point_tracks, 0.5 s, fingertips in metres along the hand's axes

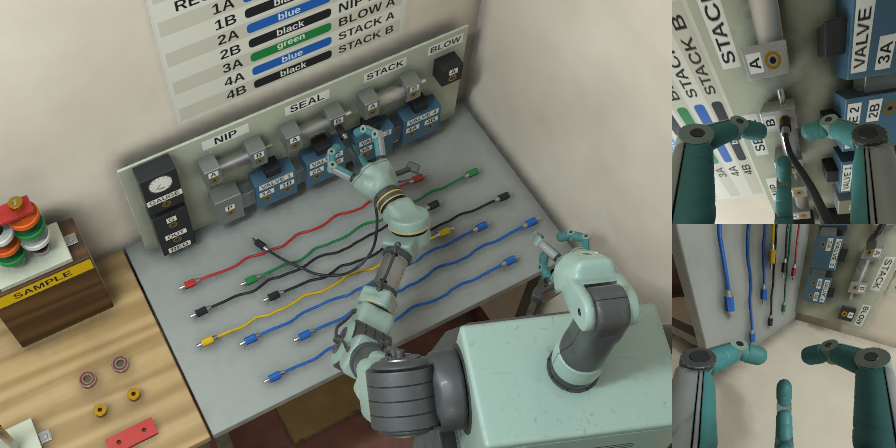R 421 36 1857, -34 -51 79, 16 -86 -48, 41, tips 0 -29 132, 25 15 133, -24 14 132. L 24 -170 1895, -50 -75 44, 30 33 90, 42, tips 0 29 133, 25 -15 133, -25 -15 133. Base. Camera 1761, -1 -51 -86
0: (578.0, 274.0, 1.762)
1: (541.0, 253.9, 1.872)
2: (549.3, 228.0, 1.843)
3 thumb: (0.000, -0.029, 0.132)
4 index: (0.025, 0.015, 0.133)
5 middle: (-0.024, 0.014, 0.132)
10: (377.2, 182.5, 1.842)
11: (351.1, 145.8, 1.923)
12: (342.3, 133.5, 1.867)
13 thumb: (0.000, 0.029, 0.133)
14 index: (0.025, -0.015, 0.133)
15 middle: (-0.025, -0.015, 0.133)
base: (0.000, 0.000, 0.000)

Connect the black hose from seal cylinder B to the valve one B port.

4 index: (0.025, 0.014, 0.133)
10: (389.6, 212.0, 1.766)
11: (368.7, 173.4, 1.855)
12: (359.0, 158.8, 1.802)
14 index: (0.025, -0.014, 0.133)
15 middle: (-0.025, -0.014, 0.133)
